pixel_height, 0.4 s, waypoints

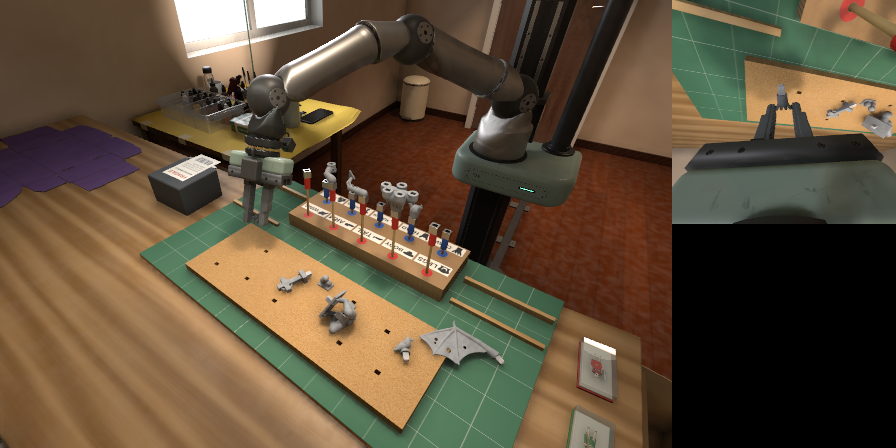R -155 408 548, -16 90 -40, 94 1 -35, 23. Base. Camera 491, 0 61 79, 100 0 0

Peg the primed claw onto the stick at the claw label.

R307179180471508525498 B500500500
